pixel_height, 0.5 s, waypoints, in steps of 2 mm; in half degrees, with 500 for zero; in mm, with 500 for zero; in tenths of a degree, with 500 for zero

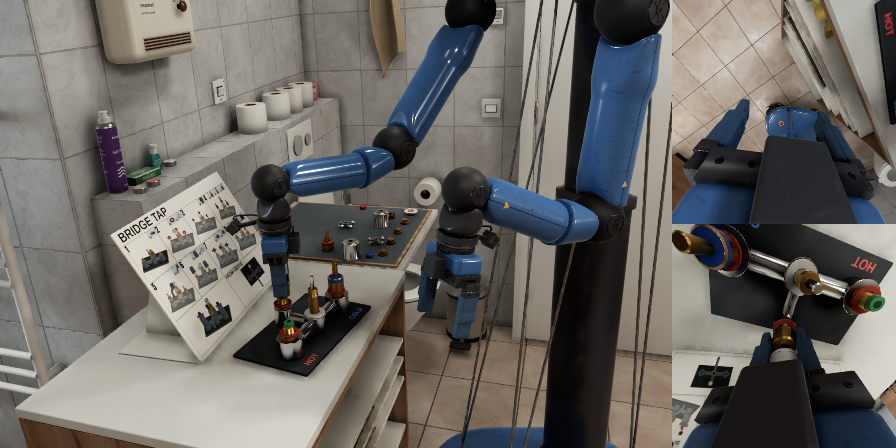R -151 566 1146, 0 100 0, -2 0 -100, 33. L 147 533 924, -18 98 -9, -44 0 90, 94. Base. Camera 1564, -2 36 93, 100 7 0

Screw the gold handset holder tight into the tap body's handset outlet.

R281288495499502500488 L442316516 B500500500
